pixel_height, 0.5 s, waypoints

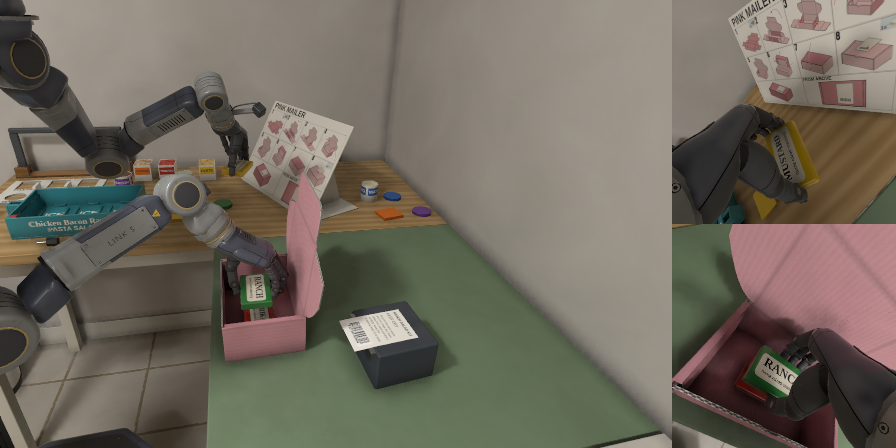R -133 482 664, 0 100 0, 97 0 25, 53, tips 15 12 124, 21 81 126, 4 80 126, -13 80 121, -27 77 110. L -245 380 1073, 0 100 0, -10 0 -100, 92, tips 14 6 124, 21 -101 126, 4 -100 126, -12 -100 122, -27 -96 106. Base. Camera 554, 2 45 89, 100 -4 0

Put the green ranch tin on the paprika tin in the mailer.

R257302033500500500485t499519497i500493500m500491498r500497500l500500500 L238164174500500500485t502480502i500509502m500502500r500502500l499498499 B500500500
